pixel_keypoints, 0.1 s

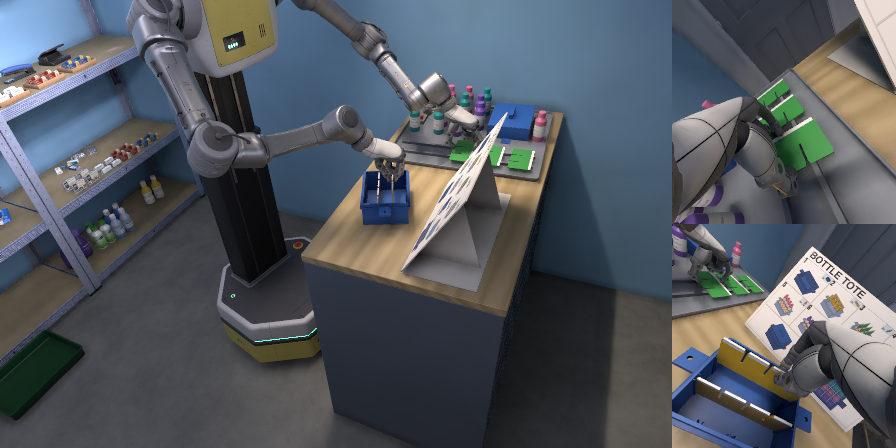R 161 -130 1360, 18 73 66, 98 -7 -20, 0, tips 17 43 133, 19 56 135, 7 49 67, -12 46 60. L 429 -254 1610, 12 77 62, -91 -17 39, 35, tips 13 -15 127, 17 -86 128, 7 -48 75, -11 -44 67. Base. Camera 1700, -11 -78 -62

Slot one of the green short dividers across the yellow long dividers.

R551387510552440510559439510t505530485i505470483m500500500r500500500 L621332485617381484629381487t502471492i503528492m500500497r500500497 B500500500
